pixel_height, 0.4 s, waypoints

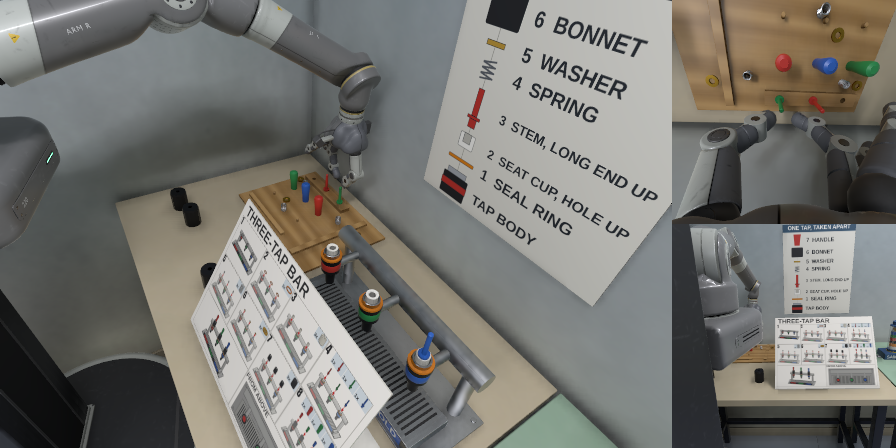R 50 590 897, -6 99 9, -56 -10 82, 20, tips 0 -23 176, 30 124 157, 0 21 178, -30 122 159. Camera 703, 4 65 76, 100 -6 0

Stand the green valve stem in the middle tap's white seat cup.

R340190062499500500501t500500500i500500500m500500500r500503497
